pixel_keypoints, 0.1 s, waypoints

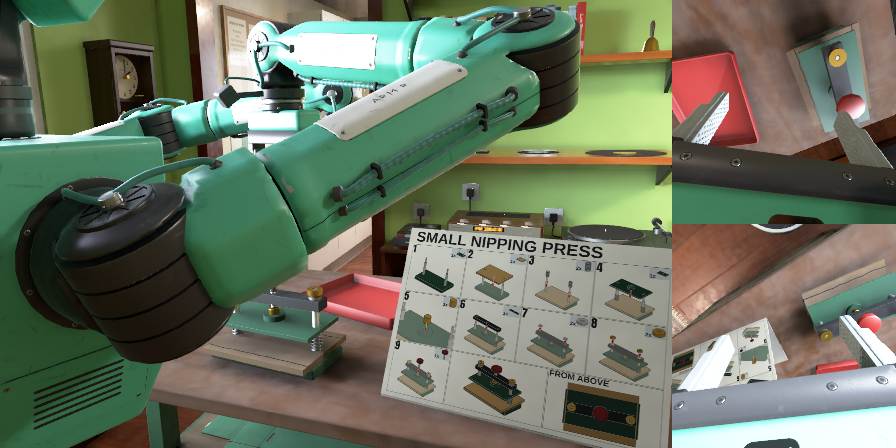R -75 -49 818, 3 98 21, -75 -12 65, 110. L 9 -40 1056, 3 98 21, -87 13 -48, 110. Base. Camera 483, -3 -98 -21

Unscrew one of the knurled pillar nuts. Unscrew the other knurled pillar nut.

R445331501480456501422446501 L502376501474474500531463500 B476588420
